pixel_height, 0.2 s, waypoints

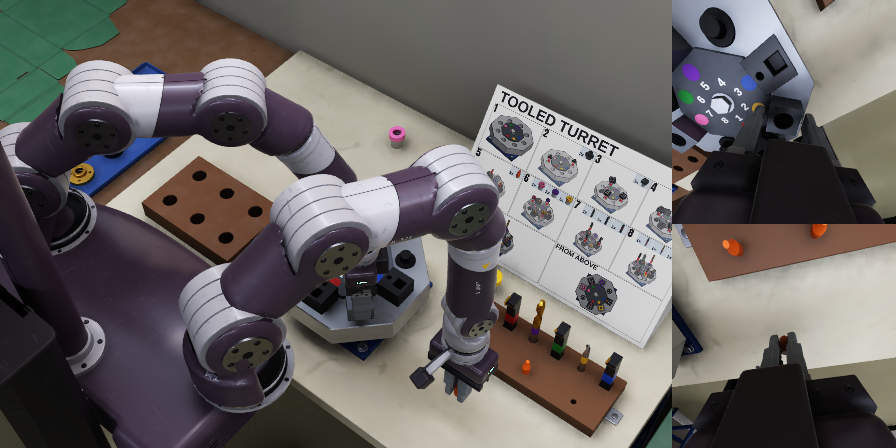R 142 1294 717, -1 100 0, 77 0 -64, 12. L -11 1242 860, 0 100 0, 9 0 -100, 55. Base. Camera 1362, -3 77 63, 100 4 0

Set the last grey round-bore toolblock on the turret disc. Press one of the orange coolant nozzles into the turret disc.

R455382081500500500494 L356282156500499500500 B500500500
